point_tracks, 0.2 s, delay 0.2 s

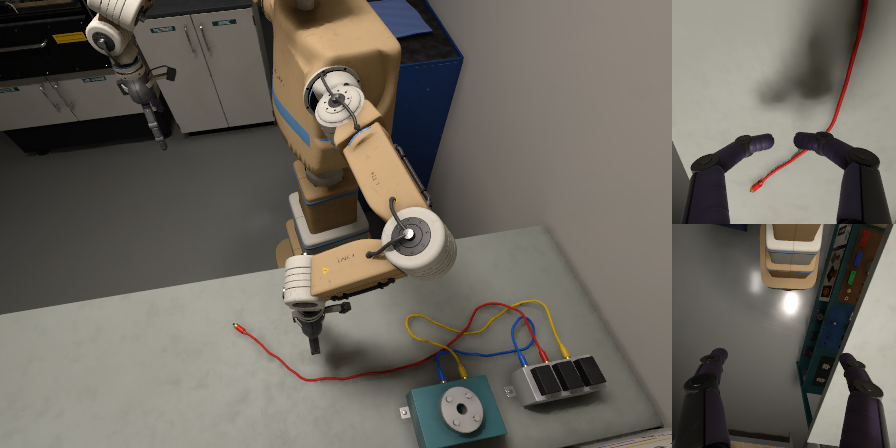R -441 -250 916, 3 55 83, 32 79 -53, 126, tips 0 -74 146, 0 74 147. L -58 256 864, -2 56 83, 21 81 -55, 19, tips 0 18 130, 0 -18 131. Base. Camera 941, -3 -56 -83
0: (137.1, 82.3, 0.816)
1: (158.3, 106.2, 0.955)
2: (161.8, 143.4, 0.877)
3: (0.000, -0.074, 0.146)
4: (0.000, 0.074, 0.147)
10: (308.8, 312.6, 0.765)
11: (312.1, 338.8, 0.853)
12: (309.3, 322.7, 0.875)
13: (0.000, 0.018, 0.130)
14: (0.000, -0.018, 0.131)
base: (0.000, 0.000, 0.000)

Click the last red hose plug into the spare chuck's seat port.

0: (137.1, 82.4, 0.816)
1: (158.3, 106.3, 0.955)
2: (161.8, 143.4, 0.877)
10: (256.7, 306.8, 0.777)
11: (261.6, 332.2, 0.867)
12: (267.6, 316.8, 0.888)
